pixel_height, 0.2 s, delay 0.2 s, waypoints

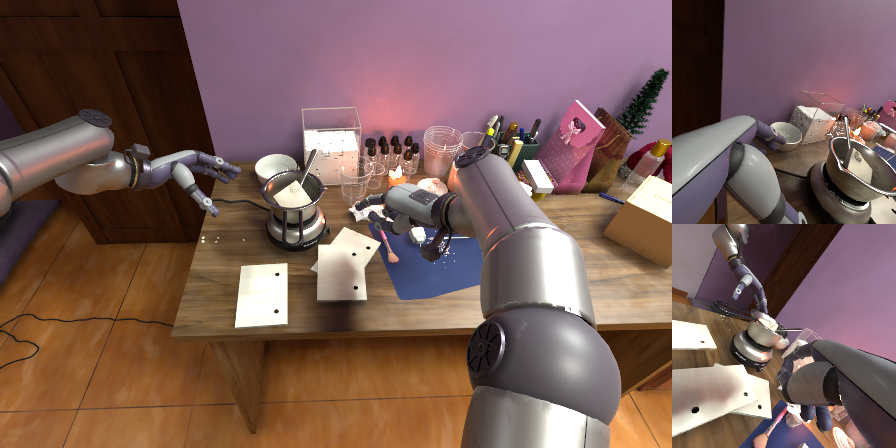R 107 534 507, -19 95 24, -59 -31 75, 0, tips 36 86 104, 29 124 133, 6 28 84, -11 25 77. L -229 525 614, 77 64 -9, -11 -1 -99, 106, tips 16 13 135, 28 -115 137, 6 -116 138, -18 -116 134. Camera 634, 1 71 70, 100 -2 0

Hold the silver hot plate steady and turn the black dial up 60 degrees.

R388230104500500500500t499501501i500499500m500500499r500500500 L214186116500499501500t500500501i500500500m500500500r500500500
